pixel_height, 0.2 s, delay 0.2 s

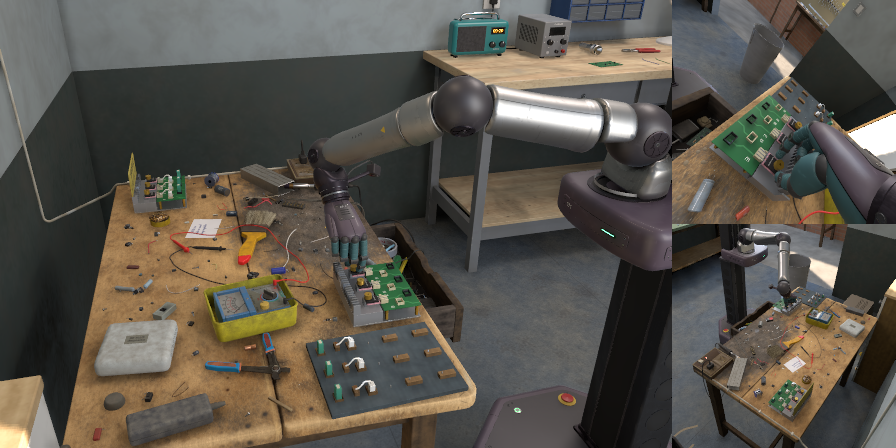R 30 654 1086, 0 100 0, 37 0 -93, 7, tips 10 32 125, 22 63 126, 7 45 70, -10 42 62, -22 41 56. Base. Camera 714, 0 46 89, 100 1 0

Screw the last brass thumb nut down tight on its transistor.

R352263060500500500493t503516498i500484497m500500499r500500500l501500499 B500500500
